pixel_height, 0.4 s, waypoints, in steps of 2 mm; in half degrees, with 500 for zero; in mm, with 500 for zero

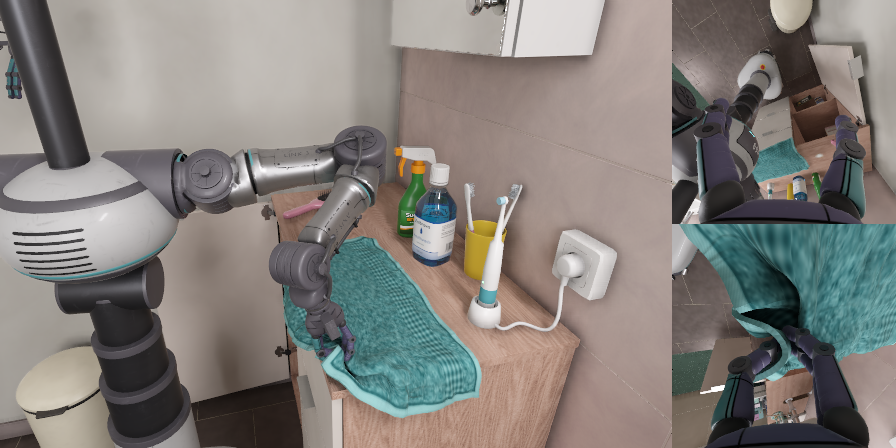R 2 445 475, 31 95 5, 88 -30 38, 0, tips 0 -4 96, 8 4 98, -8 5 98. L -576 102 827, 0 100 0, 25 0 97, 83, tips 0 50 96, 8 -49 97, -8 -49 97. Camera 1290, 0 43 90, 100 1 0

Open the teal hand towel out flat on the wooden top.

R343353421499498500500t500531469i500470476m500470476 L037089594
